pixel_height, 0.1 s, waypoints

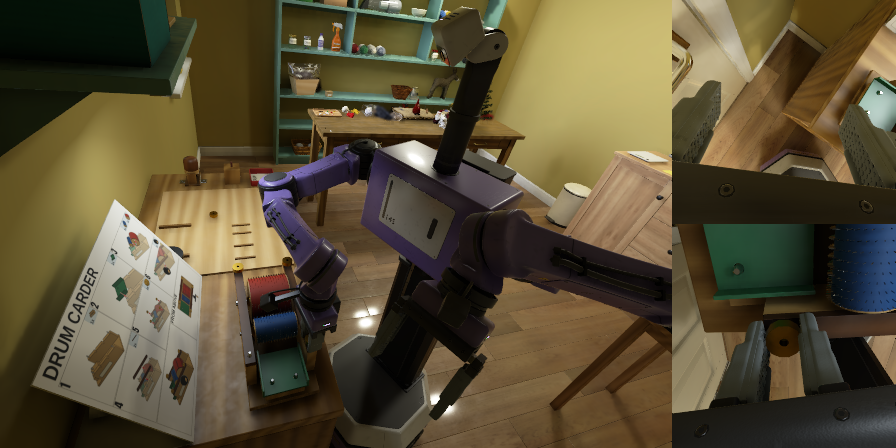R 23 590 410, 0 100 1, -44 -1 90, 26. L 147 404 236, -37 87 -33, -67 0 74, 94. Base. Camera 698, 7 58 81, 99 -13 0

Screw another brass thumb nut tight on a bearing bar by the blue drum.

R310337109500542501493 L406374295 B500500500
